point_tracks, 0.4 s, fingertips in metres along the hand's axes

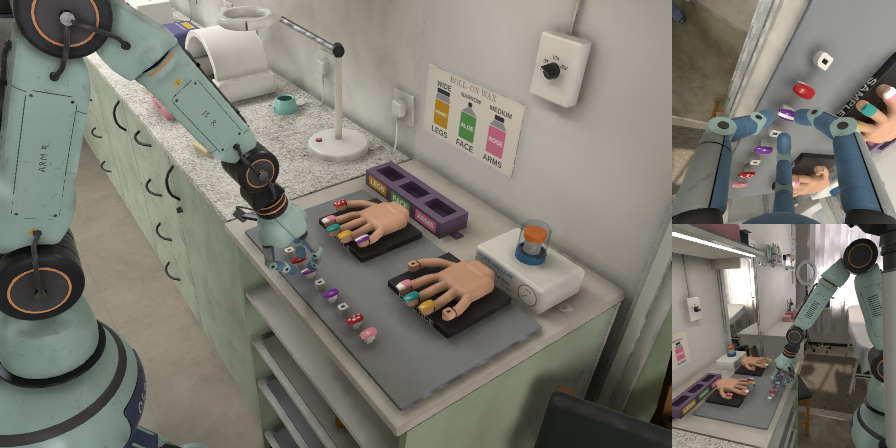R -67 72 1077, 28 67 69, 79 -57 23, 27, tips 0 -21 147, 19 11 147, -18 11 146. Base. Camera 1619, -1 -82 -58
0: (277.7, 218.3, 0.995)
1: (289.9, 267.9, 1.072)
2: (309.7, 253.6, 1.083)
3 thumb: (0.000, -0.021, 0.147)
4 index: (0.019, 0.011, 0.147)
5 middle: (-0.018, 0.011, 0.146)
base: (0.000, 0.000, 0.000)

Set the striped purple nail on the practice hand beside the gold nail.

0: (278.3, 220.5, 0.997)
1: (290.4, 269.8, 1.075)
2: (310.0, 255.6, 1.085)
4 index: (0.019, 0.011, 0.146)
